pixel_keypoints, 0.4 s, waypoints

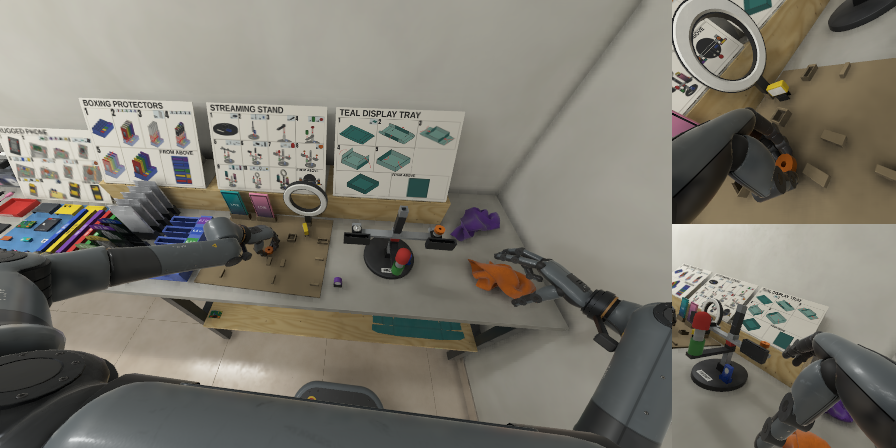R 441 138 569, -46 24 86, -19 -97 17, 96, tips 17 -13 122, 29 106 123, 6 107 125, -13 40 69. L -242 93 811, -1 65 76, -61 60 -52, 20, tips 17 -28 123, 25 -64 124, 6 -65 124, -14 -42 56. Head 6 50. Camera 707, 0 -64 -77

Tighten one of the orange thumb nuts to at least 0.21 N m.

R728558520675597512658544506t500514502i498483501m500485500r500501497 L423498472429533480434527470t502481495i499508497m500511496r500501500
